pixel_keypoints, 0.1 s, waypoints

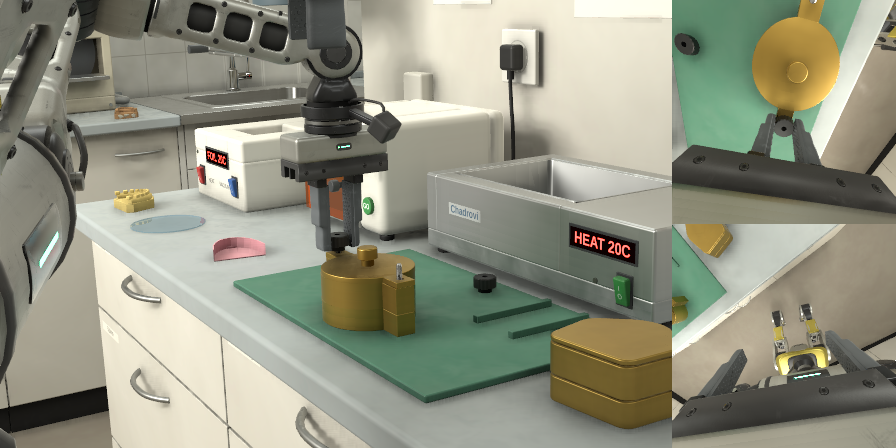R -13 -121 614, 4 97 23, 13 22 -97, 110. L 2 15 1153, 4 97 23, -89 14 -44, 25. Base. Camera 1271, -4 -97 -23

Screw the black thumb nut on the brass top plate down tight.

R467062500 L497360500487520507516516494 B500500500
